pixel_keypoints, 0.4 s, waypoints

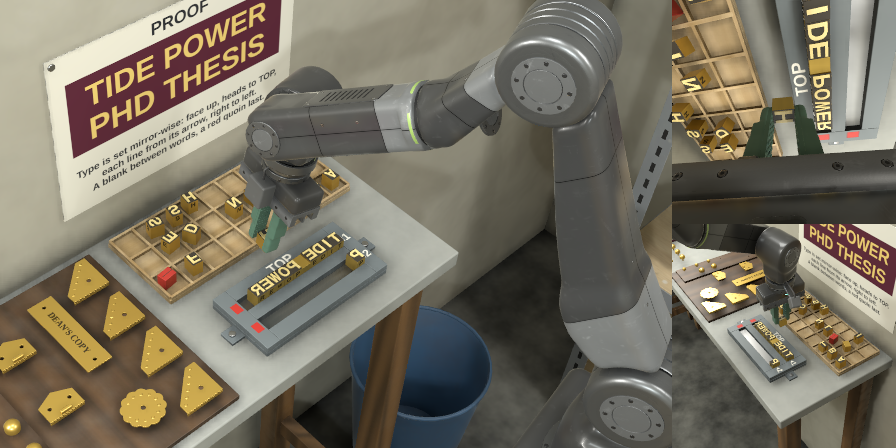R -95 15 1487, -26 71 65, 61 65 -46, 20. Camera 1149, 8 -70 -71

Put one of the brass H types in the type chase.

R516424506491523500501536506
